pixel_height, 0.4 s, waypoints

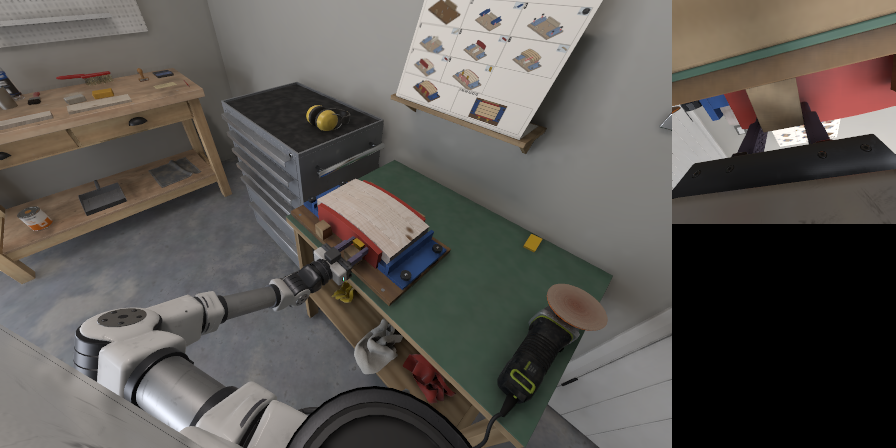R 64 589 499, 76 -1 65, -65 0 76, 44. Base. Head 22 45. Camera 661, 0 71 71, 100 0 0

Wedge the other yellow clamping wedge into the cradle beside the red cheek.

R346245116515514529500 B500500500 E500500
